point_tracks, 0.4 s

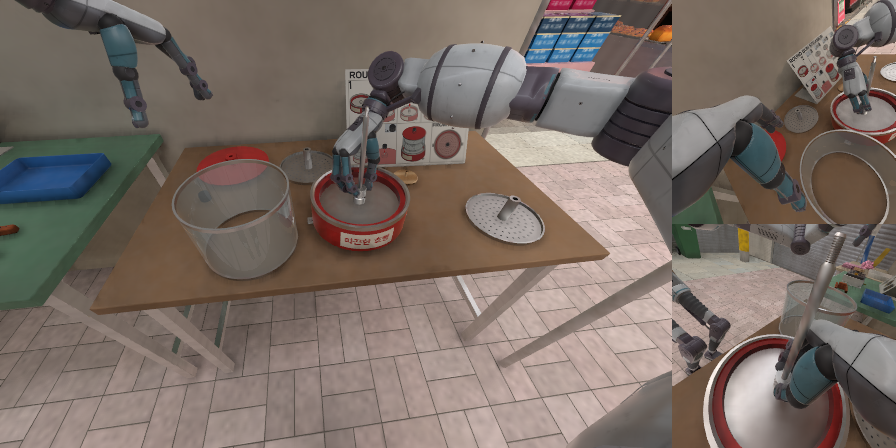R 59 -94 614, 15 87 48, -90 31 -29, 21, tips 21 34 153, 34 75 154, 8 77 154. L -299 -224 451, 16 73 66, -39 66 -64, 119, tips 21 14 152, 30 -130 154, 6 -130 154. Base. Camera 488, 0 -69 -73
0: (353.1, 135.6, 0.557)
1: (365.6, 183.2, 0.620)
2: (351.1, 187.6, 0.608)
3: (0.021, 0.034, 0.153)
4: (0.034, 0.075, 0.154)
5: (0.008, 0.077, 0.154)
10: (125.4, 17.2, 0.372)
11: (138.5, 115.8, 0.406)
12: (200.5, 89.5, 0.495)
13: (0.021, 0.014, 0.152)
14: (0.030, -0.130, 0.154)
15: (0.006, -0.130, 0.154)
base: (0.000, 0.000, 0.000)

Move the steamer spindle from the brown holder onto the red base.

0: (359.8, 135.6, 0.561)
1: (363.7, 185.7, 0.616)
2: (353.2, 186.0, 0.616)
3: (0.024, 0.062, 0.144)
4: (0.031, 0.061, 0.149)
5: (0.008, 0.064, 0.149)
10: (125.8, 17.3, 0.372)
11: (138.8, 115.8, 0.407)
12: (200.8, 89.5, 0.496)
